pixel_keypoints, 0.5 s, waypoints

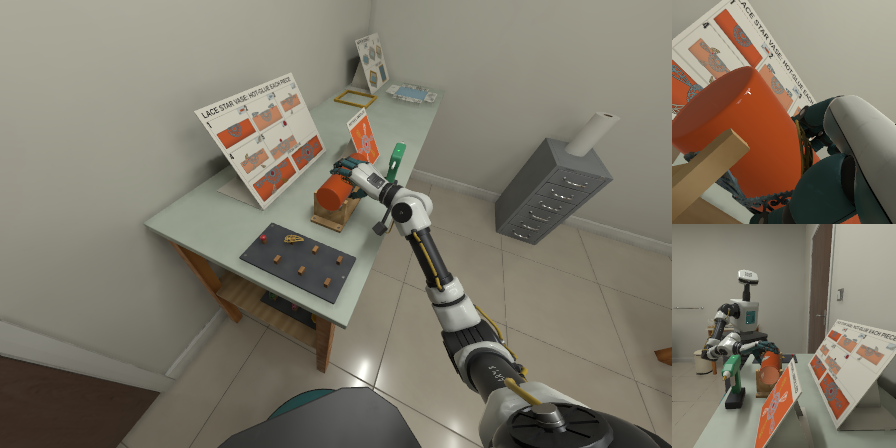R 22 -119 663, -54 -6 84, -53 -75 -40, 74, tips 15 5 126, 21 93 127, 4 94 125, -12 95 121, -28 95 107. Base. Camera 502, 6 -67 -74

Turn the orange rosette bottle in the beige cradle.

R534420468513444469500411477t500519499i500489500m500495500r500497500l500498501 B500500500
